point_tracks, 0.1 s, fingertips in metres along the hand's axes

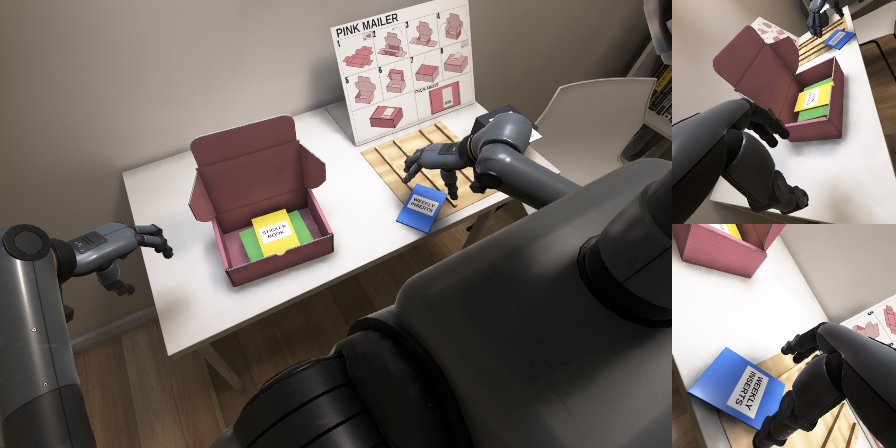R 216 -89 854, 7 49 87, -85 -44 31, 96, tips 16 -10 123, 29 103 124, 6 103 125, -18 104 121. L -328 77 643, 8 48 88, -53 76 -37, 65, tips 16 -6 123, 27 -88 125, 6 -88 124, -13 -40 66. Base. Camera 1501, 0 -59 -81
0: (438.7, 149.5, 0.749)
1: (453.5, 194.5, 0.836)
2: (406.6, 174.0, 0.872)
3 thumb: (0.016, -0.010, 0.123)
4 index: (0.029, 0.103, 0.124)
5 middle: (0.006, 0.103, 0.125)
6 ring: (-0.018, 0.104, 0.121)
10: (100.4, 236.8, 0.537)
11: (125.8, 288.3, 0.627)
12: (161.6, 248.2, 0.658)
13 thumb: (0.016, -0.006, 0.123)
14 index: (0.027, -0.088, 0.125)
15 middle: (0.006, -0.088, 0.124)
16 ring: (-0.013, -0.040, 0.066)
base: (0.000, 0.000, 0.000)

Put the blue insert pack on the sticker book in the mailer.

0: (434.3, 161.4, 0.772)
1: (450.0, 201.7, 0.862)
2: (403.8, 182.7, 0.895)
5 middle: (0.006, 0.103, 0.124)
10: (100.3, 236.7, 0.537)
11: (125.7, 288.3, 0.627)
12: (161.6, 248.0, 0.658)
13 thumb: (0.017, -0.006, 0.123)
16 ring: (-0.013, -0.040, 0.067)
